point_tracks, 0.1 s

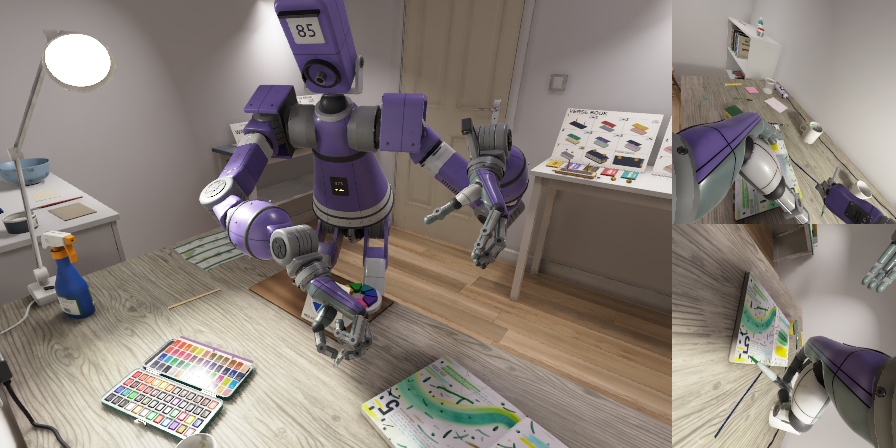R 9 229 635, -10 92 -37, 99 5 -14, 3, tips 17 33 107, 18 58 108, 7 44 67, -10 42 60. L 201 20 654, -72 69 -1, -49 -50 72, 96, tips 15 12 123, 21 -106 124, 4 -106 125, -13 -107 122. Base. Camera 1342, -1 -92 -40
0: (346.6, 289.3, 0.680)
1: (333.5, 360.0, 0.637)
2: (347.1, 361.4, 0.634)
3: (0.017, 0.033, 0.107)
4: (0.018, 0.058, 0.108)
5: (0.007, 0.044, 0.067)
6: (-0.010, 0.042, 0.060)
10: (502.8, 186.5, 0.655)
11: (429.8, 218.2, 0.696)
12: (477.8, 253.8, 0.613)
13: (0.015, 0.012, 0.123)
14: (0.021, -0.106, 0.124)
15: (0.004, -0.106, 0.125)
16: (-0.013, -0.107, 0.122)
base: (0.000, 0.000, 0.000)

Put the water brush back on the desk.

0: (347.9, 290.2, 0.679)
1: (335.6, 361.1, 0.636)
2: (347.5, 362.3, 0.633)
3: (0.017, 0.035, 0.106)
4: (0.019, 0.054, 0.106)
5: (0.007, 0.044, 0.068)
10: (504.5, 187.5, 0.654)
11: (431.2, 219.0, 0.695)
12: (479.5, 255.0, 0.612)
base: (-0.003, -0.005, -0.017)
